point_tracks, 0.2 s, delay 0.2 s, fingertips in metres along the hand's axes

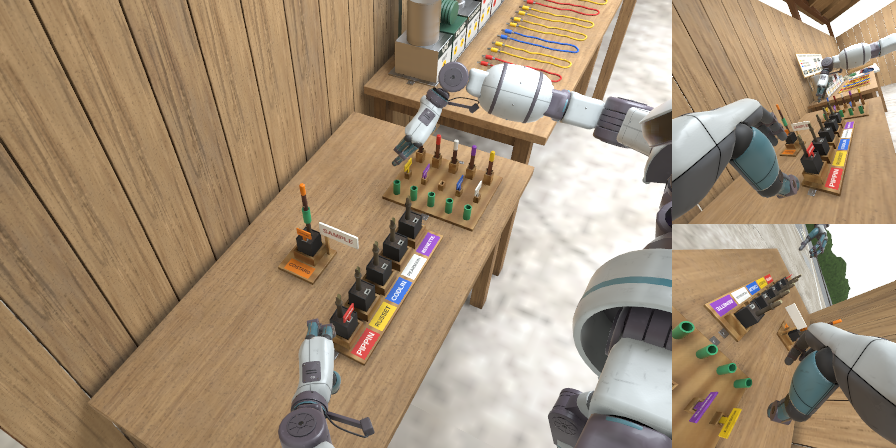R 199 -212 1624, -35 44 83, -52 65 -56, 50, tips 21 10 153, 22 106 155, 9 54 93. L -11 271 1144, 17 14 98, 18 97 -17, 68, tips 21 -14 153, 30 -102 155, 6 -102 155. Base. Camera 1242, -7 -67 -74
0: (422.8, 126.5, 1.525)
1: (408.5, 143.5, 1.644)
2: (397.8, 157.3, 1.605)
3 thumb: (0.021, 0.010, 0.153)
4 index: (0.022, 0.106, 0.155)
5 middle: (0.009, 0.054, 0.093)
10: (317.9, 361.1, 1.026)
11: (333.5, 376.6, 1.136)
12: (325.7, 333.5, 1.151)
13 thumb: (0.021, -0.014, 0.153)
14 index: (0.030, -0.102, 0.155)
15 middle: (0.006, -0.102, 0.155)
base: (0.000, 0.000, 0.000)

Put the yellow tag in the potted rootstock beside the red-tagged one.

0: (426.7, 128.5, 1.606)
1: (413.4, 144.2, 1.726)
2: (403.1, 157.7, 1.688)
3 thumb: (0.021, 0.009, 0.153)
5 middle: (0.009, 0.054, 0.092)
10: (317.8, 361.1, 1.027)
11: (333.5, 376.7, 1.137)
12: (325.6, 333.4, 1.151)
15 middle: (0.006, -0.103, 0.154)
